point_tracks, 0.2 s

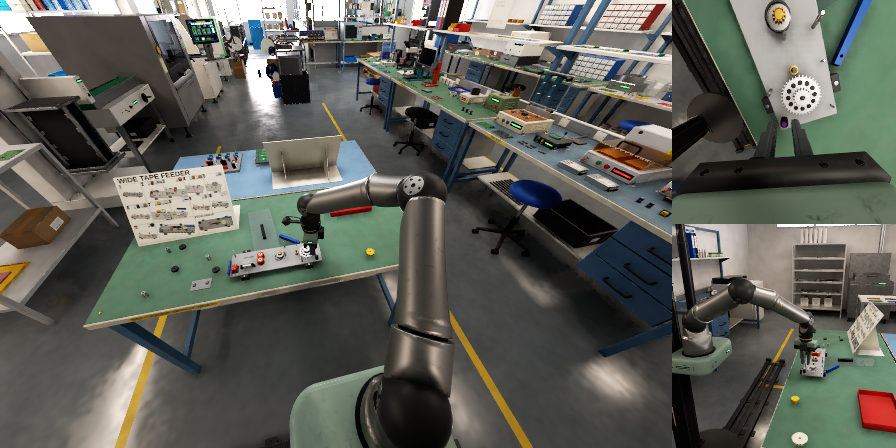R -89 99 878, -1 72 70, 2 -70 72, 21. Base. Camera 1565, 0 -72 -70
0: (310.2, 226.8, 0.794)
1: (311.7, 252.4, 0.863)
2: (312.7, 244.3, 0.893)
base: (0.000, 0.000, 0.000)

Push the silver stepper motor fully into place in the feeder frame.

0: (297.5, 220.4, 0.777)
1: (300.8, 247.2, 0.846)
2: (301.4, 239.0, 0.875)
